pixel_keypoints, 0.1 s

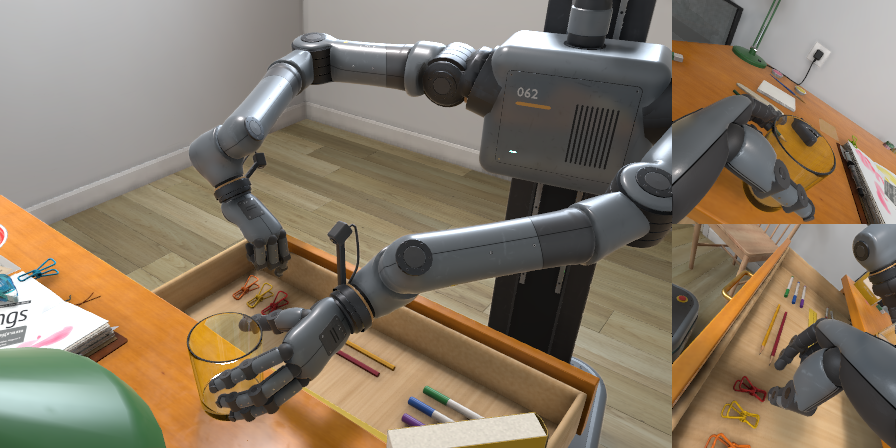R -121 76 1075, 1 86 51, 68 36 -63, 12, tips 17 27 124, 25 66 125, 6 44 75, -13 40 67. L -120 160 732, -92 27 27, 10 -51 86, 96, tips 17 13 122, 29 -106 123, 6 -107 125, -18 -107 121. Camera 1404, 0 -86 -51

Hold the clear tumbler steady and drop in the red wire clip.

R427474500427557499436566502t500500500i500500500m500500500r500500500 L486668506406652503382752503
